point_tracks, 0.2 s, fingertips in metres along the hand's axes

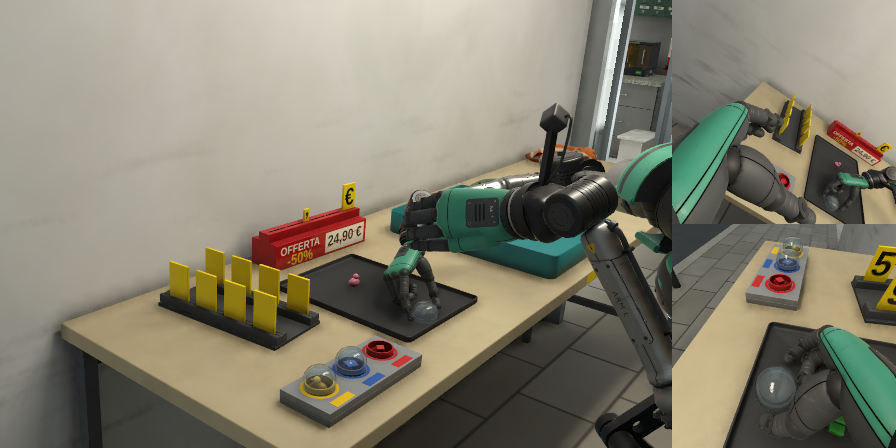R 170 165 1433, 33 94 -7, -72 20 -67, 43, tips 15 7 124, 15 87 126, 6 44 74, -10 40 66, -22 39 60. L 161 -12 967, 4 12 99, 100 2 -5, 96, tips 15 12 123, 21 -106 124, 4 -106 125, -13 -107 122, -28 -104 102. Base. Camera 1480, 5 -95 -32
0: (401.7, 249.1, 1.441)
1: (432.2, 302.7, 1.454)
2: (411.6, 311.6, 1.412)
3 thumb: (0.015, 0.007, 0.124)
4 index: (0.015, 0.087, 0.126)
5 middle: (0.006, 0.044, 0.074)
6 ring: (-0.010, 0.040, 0.066)
7 little: (-0.022, 0.039, 0.060)
10: (469.4, 200.1, 0.848)
11: (501.1, 214.7, 0.964)
12: (412.7, 213.3, 0.970)
13 thumb: (0.015, 0.012, 0.123)
14 index: (0.021, -0.106, 0.124)
15 middle: (0.004, -0.106, 0.125)
16 ring: (-0.013, -0.107, 0.122)
17 little: (-0.028, -0.104, 0.102)
base: (0.000, 0.000, 0.000)

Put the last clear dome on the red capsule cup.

0: (401.7, 249.0, 1.442)
1: (431.3, 303.0, 1.452)
2: (412.5, 311.0, 1.413)
3 thumb: (0.015, 0.011, 0.124)
4 index: (0.015, 0.084, 0.126)
7 little: (-0.021, 0.039, 0.060)
10: (469.5, 200.1, 0.848)
11: (501.2, 214.7, 0.964)
12: (412.8, 213.3, 0.970)
